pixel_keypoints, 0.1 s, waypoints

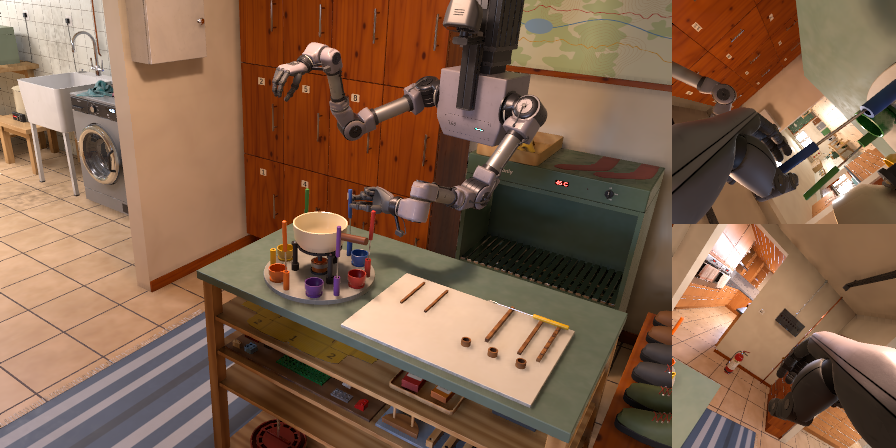R -187 -455 2059, -37 93 8, -56 -15 -81, 30, tips 15 25 125, 22 69 125, 5 70 125, -11 40 66, -27 38 59. L 56 -66 1934, -100 -2 -5, 4 34 -94, 24, tips 15 -27 124, 22 -66 125, 5 -66 126, -11 -40 62, -27 -39 55. Base. Camera 931, 3 -91 -41

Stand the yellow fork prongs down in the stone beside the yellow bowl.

R459259500t500500500i500500500r500501499l500500500 L551470499516473498515465502t500501500i500500500m500500500r500500503l500501504 B500500500
